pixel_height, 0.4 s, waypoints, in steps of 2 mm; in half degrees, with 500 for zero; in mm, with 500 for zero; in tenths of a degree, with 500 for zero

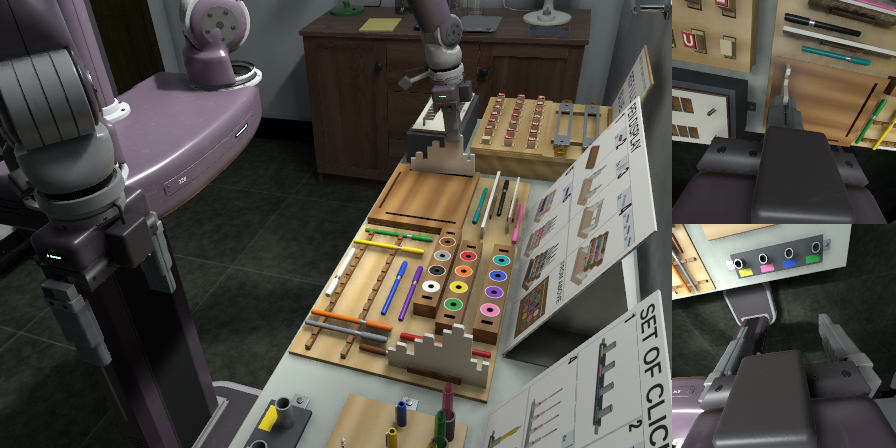R -234 365 402, 0 100 0, -35 0 -94, 94. L 218 534 1103, 15 99 -6, -37 0 -93, 5. Base. Camera 1459, -4 56 83, 100 8 0

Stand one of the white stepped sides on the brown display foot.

R128312547500500500500 L453135461500500500495 B500500500
